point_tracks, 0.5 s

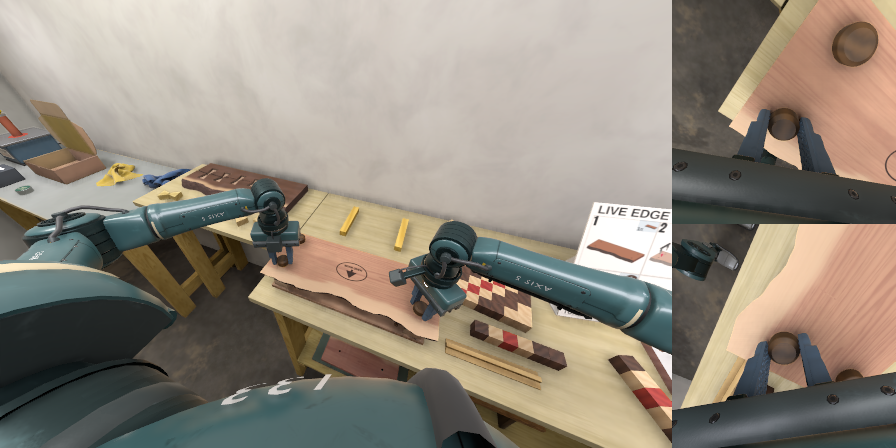R 196 191 513, 0 75 66, -38 -61 70, 32. L -147 97 618, -1 75 66, 100 -3 4, 32. Base. Camera 577, 0 -75 -66
0: (436.1, 274.7, 0.434)
1: (428.1, 316.6, 0.494)
2: (413.3, 296.8, 0.531)
10: (274.1, 225.9, 0.538)
11: (291.2, 257.9, 0.619)
12: (272.1, 258.5, 0.617)
base: (0.000, 0.000, 0.000)

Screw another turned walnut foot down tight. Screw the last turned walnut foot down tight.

0: (435.7, 275.1, 0.434)
1: (416.3, 314.5, 0.499)
2: (424.1, 299.2, 0.527)
10: (273.9, 226.2, 0.538)
11: (284.8, 264.0, 0.603)
12: (278.0, 252.7, 0.632)
